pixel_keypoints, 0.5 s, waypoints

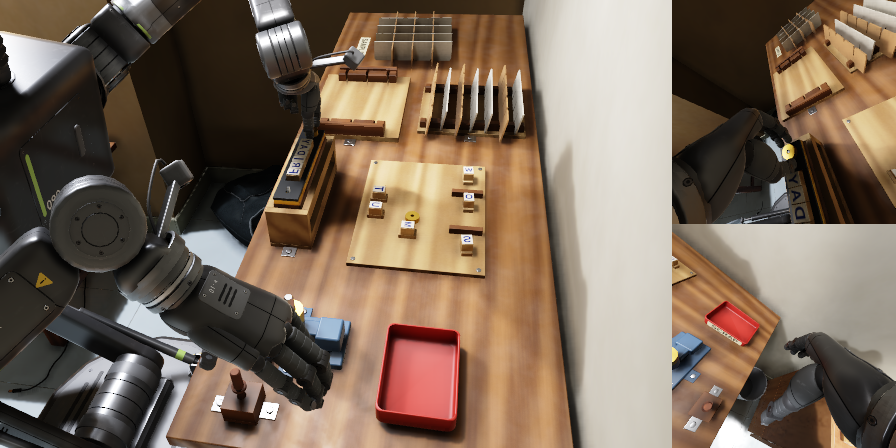R -72 143 585, 6 75 66, 98 8 -18, 96, tips 15 -12 123, 21 106 124, 4 106 125, -13 107 122, -28 104 102. L -46 -177 1066, 6 75 66, -3 66 -75, 24, tips 15 -27 124, 23 -66 126, 7 -66 125, -10 -40 66, -21 -39 59. Base. Camera 1480, -6 -75 -66

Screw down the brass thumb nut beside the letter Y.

R408589500373701500483723500 L468264501477362505470348499t500499500i500507499m500505500r500500499l501501499 B500500500
